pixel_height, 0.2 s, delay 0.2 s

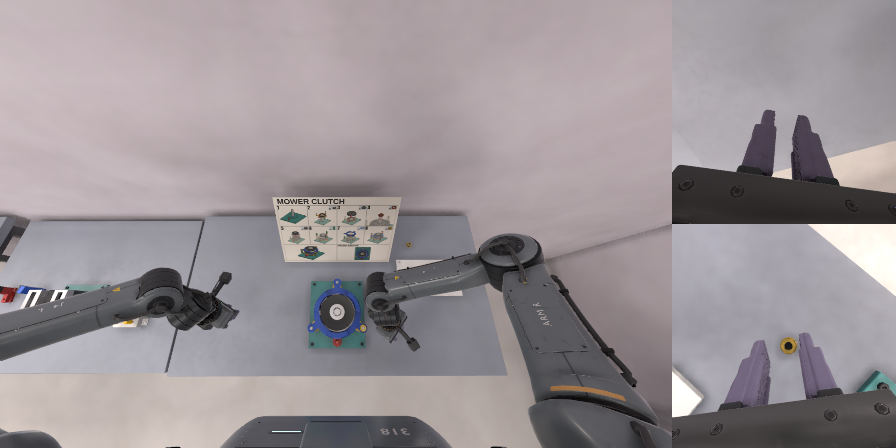R 203 841 -39, 33 90 -28, -63 -1 -77, 32. L -326 743 21, 0 100 0, 87 0 -50, 20. Base. Head 0 67. Camera 901, 0 92 39, 100 0 0

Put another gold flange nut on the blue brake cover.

R395330060505418514500 L229311158 B500500500
